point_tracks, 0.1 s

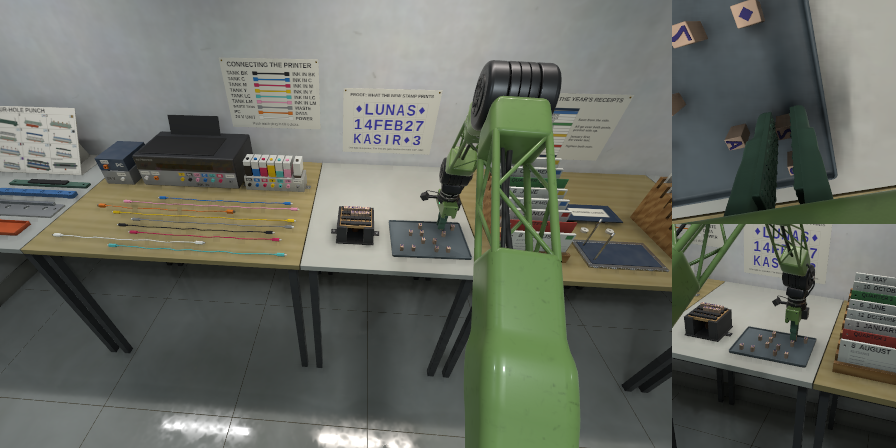R 392 14 1203, 0 77 64, 6 -64 77, 13. Base. Camera 794, 0 -77 -64
0: (446.1, 200.8, 1.126)
1: (439.7, 229.5, 1.190)
2: (438.1, 223.9, 1.215)
base: (0.000, 0.000, 0.000)

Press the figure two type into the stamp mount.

0: (446.6, 199.0, 1.120)
1: (439.8, 226.8, 1.190)
2: (438.8, 223.3, 1.205)
